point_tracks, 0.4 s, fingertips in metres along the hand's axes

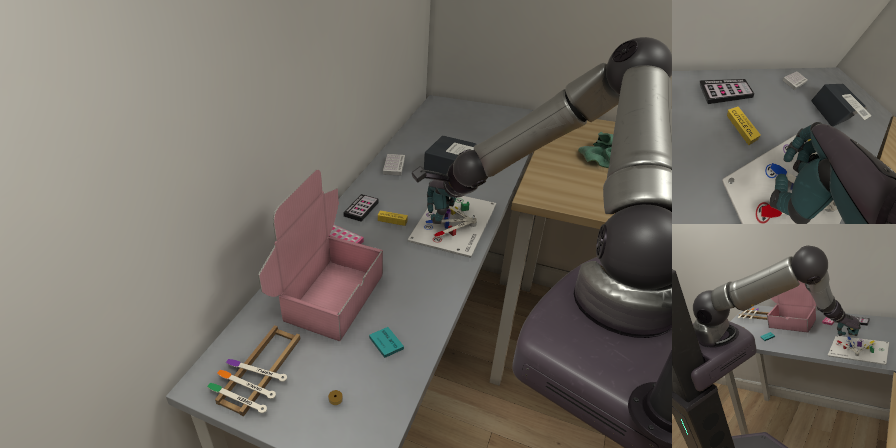R 239 -17 1348, -11 81 58, -7 -59 81, 8, tips 17 30 107, 18 64 108, 6 43 74, -9 39 65, -21 39 59. Base. Camera 840, -5 -80 -59
0: (442.1, 174.7, 1.279)
1: (432.4, 219.5, 1.337)
2: (430.0, 212.9, 1.360)
3 thumb: (0.017, 0.030, 0.107)
4 index: (0.018, 0.064, 0.108)
5 middle: (0.006, 0.043, 0.074)
6 ring: (-0.009, 0.039, 0.065)
7 little: (-0.021, 0.039, 0.059)
base: (0.000, 0.000, 0.000)

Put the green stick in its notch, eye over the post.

0: (419.7, 175.3, 1.183)
1: (415.0, 225.0, 1.236)
2: (408.3, 218.8, 1.257)
4 index: (0.017, 0.064, 0.108)
5 middle: (0.006, 0.044, 0.074)
6 ring: (-0.009, 0.040, 0.065)
